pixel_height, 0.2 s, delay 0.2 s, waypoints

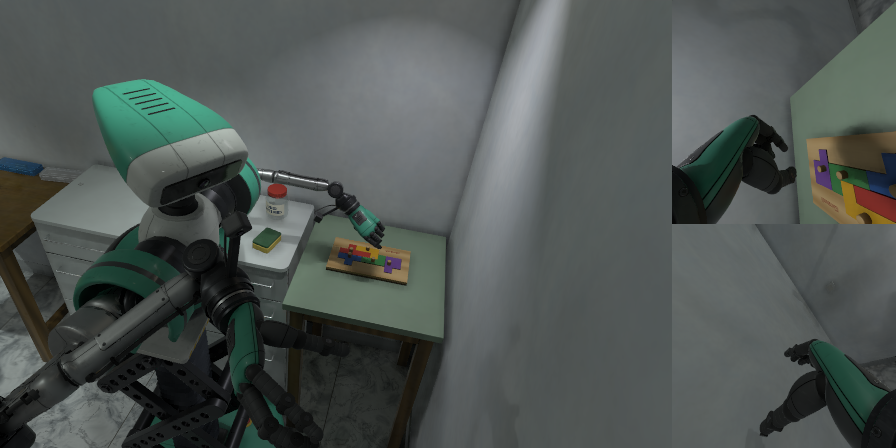R 26 446 291, 93 23 -28, -27 -8 -96, 96, tips 15 -12 123, 21 106 124, 4 106 125, -13 107 122, -28 104 102. L 210 957 1171, 59 78 22, -40 4 92, 14, tips 14 -27 124, 15 -68 126, 7 -44 71, -10 -40 64, -22 -40 57. Base. Camera 1097, 5 61 79, 100 -8 0

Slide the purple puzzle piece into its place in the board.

R325388651500500501500 L369239153500500500499t500500500i500501500m499500504r500500502l500500502 B500500499
